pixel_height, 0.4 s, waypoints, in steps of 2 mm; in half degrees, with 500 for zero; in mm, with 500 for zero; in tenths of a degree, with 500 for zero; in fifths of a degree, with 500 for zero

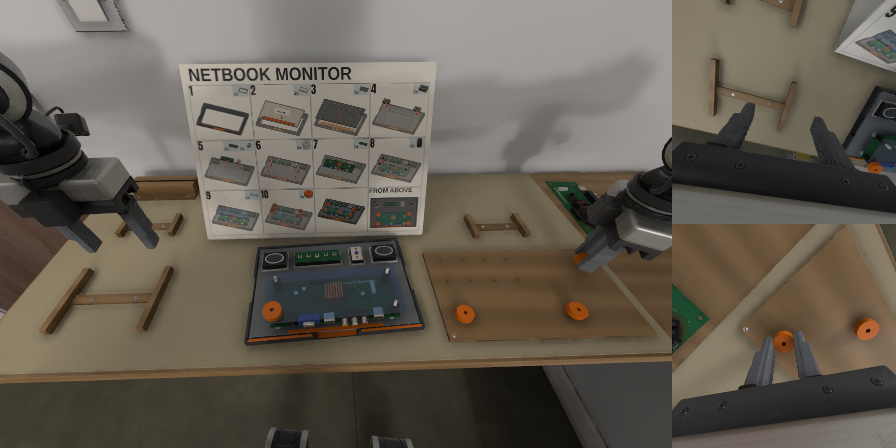R 425 369 266, 0 100 0, -45 0 -89, 24. L -305 292 240, 0 100 0, 100 0 8, 70. Base. Head 4 47. Camera 1256, 0 73 68, 100 0 0

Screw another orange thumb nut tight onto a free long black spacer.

R557252455500457500490 L119240482 B500500500
